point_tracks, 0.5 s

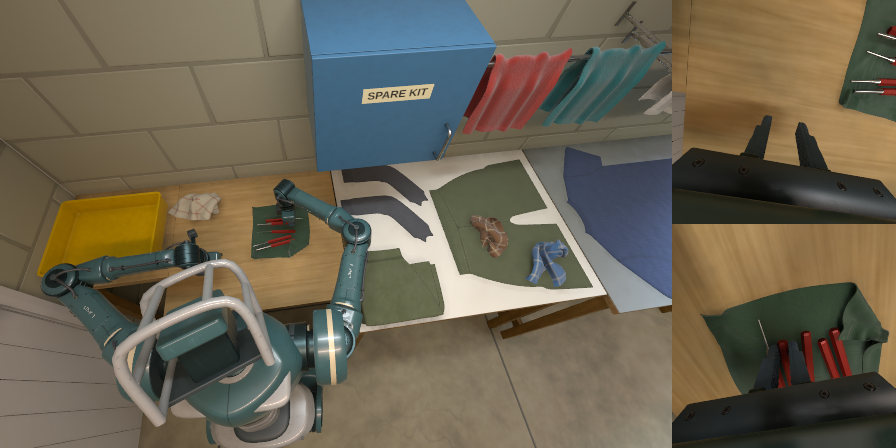R -178 -12 1202, -3 49 87, 10 87 -48, 14. L -425 141 1042, -6 25 97, 99 -7 8, 34. Base. Camera 1080, 2 -49 -87
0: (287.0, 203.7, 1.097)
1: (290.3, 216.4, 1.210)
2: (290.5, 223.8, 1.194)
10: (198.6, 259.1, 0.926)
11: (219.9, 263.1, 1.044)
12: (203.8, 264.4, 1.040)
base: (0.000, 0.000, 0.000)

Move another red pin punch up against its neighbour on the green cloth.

0: (291.6, 202.3, 1.107)
1: (294.3, 213.4, 1.224)
2: (294.8, 224.0, 1.200)
